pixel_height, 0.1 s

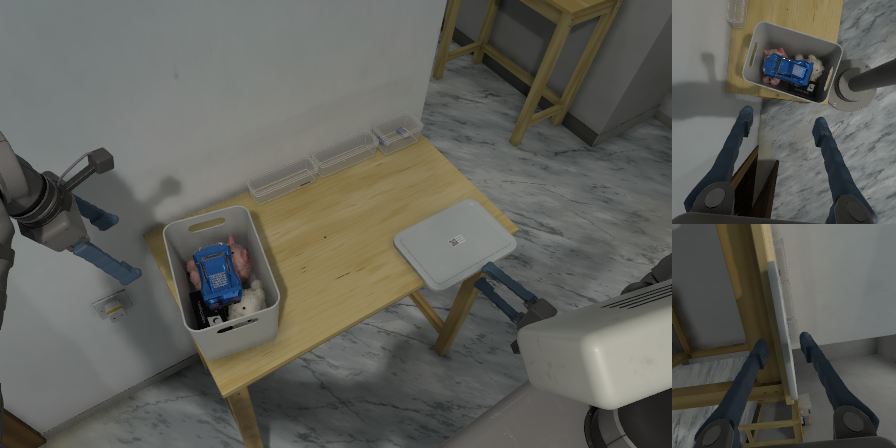R 385 987 622, -65 0 76, 0 -100 0, 50. L -317 666 460, 24 94 25, 50 9 -86, 95. Camera 993, 3 79 61, 100 -4 0

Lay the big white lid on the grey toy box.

R477268006 L116246327
